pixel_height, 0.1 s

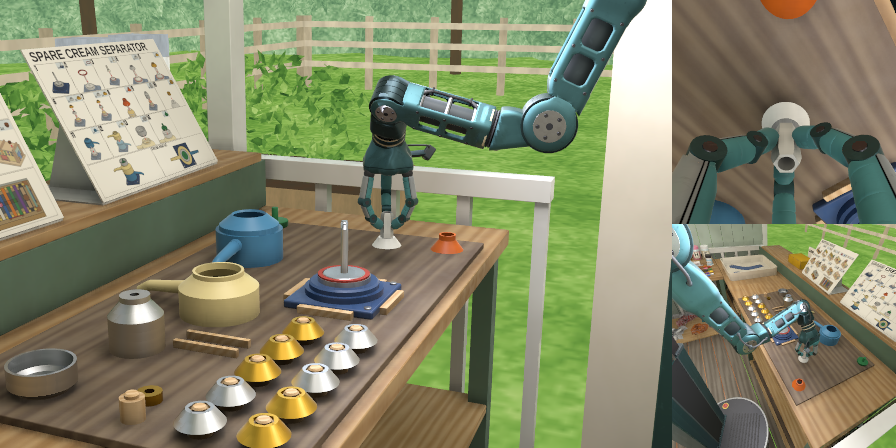R 95 403 1548, 0 100 0, -1 0 -100, 15, tips 0 -14 152, 15 9 151, -15 8 152. Base. Camera 491, 0 26 97, 100 0 0

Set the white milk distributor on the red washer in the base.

R381207117500489500485t500515492i481490489m519489489 B500500500
